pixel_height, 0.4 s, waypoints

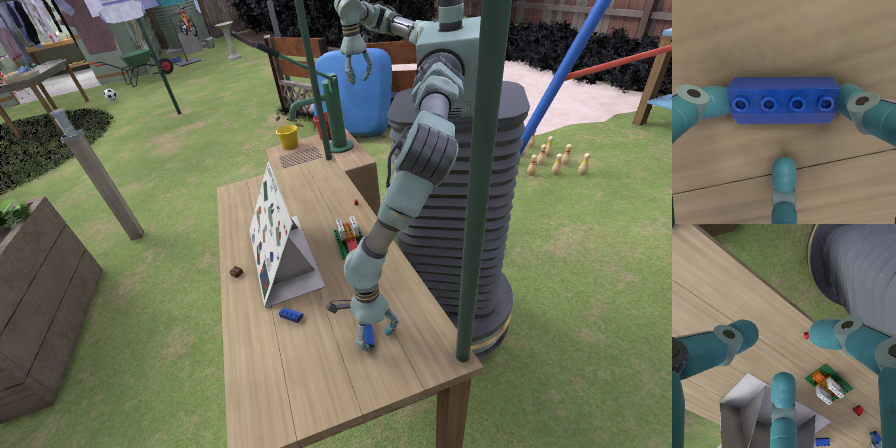R 19 382 1403, 0 100 0, 46 0 -89, 39, tips 0 -28 146, 24 14 146, -24 14 146. L -31 783 555, 0 100 0, -51 0 86, 66, tips 0 43 146, 37 -23 146, -32 -18 146. Base. Camera 802, -10 60 79, 99 16 0

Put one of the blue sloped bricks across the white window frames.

R356077420500499500499t500499500i500500500m500501500 L372316048500511500485t500495499i496507499m500500500 B500500499
